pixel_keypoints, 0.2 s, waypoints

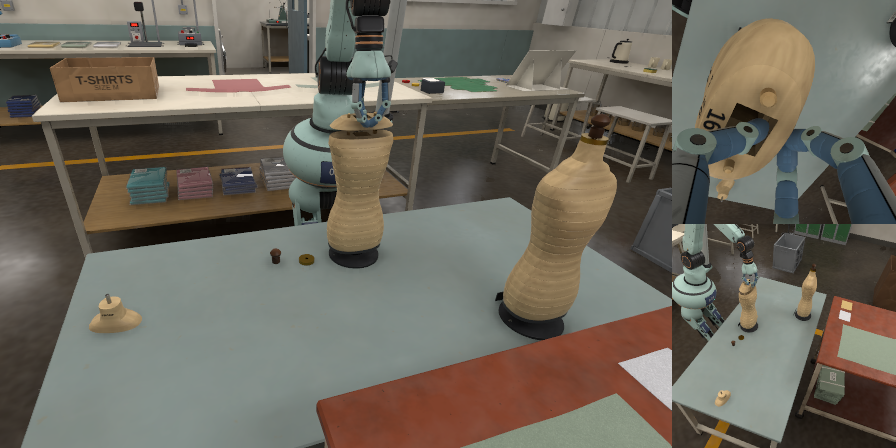R 72 -235 927, 1 92 38, 32 36 -88, 10, tips 0 -22 146, 5 7 145, -5 6 144. Base. Camera 635, 3 -87 -49

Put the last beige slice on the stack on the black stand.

R531265505529348499533349506t500522489i478485482m520484482
